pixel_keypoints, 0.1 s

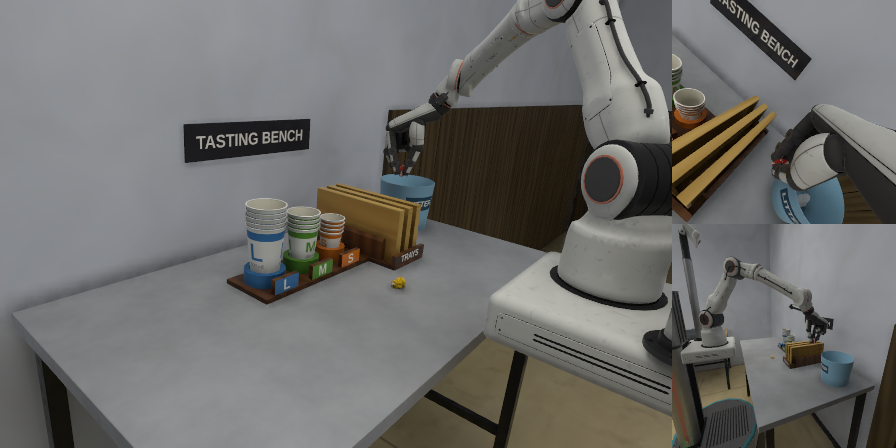R 185 -161 1329, -8 95 30, -87 -21 44, 1, tips 21 50 177, 34 71 178, 9 73 178, -14 58 90, -30 56 82. Base. Camera 1271, 7 -95 -31

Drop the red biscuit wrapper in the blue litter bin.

R572350536569411538566410536t500505499i500498499m500497499r500500500l501500501 B500500500
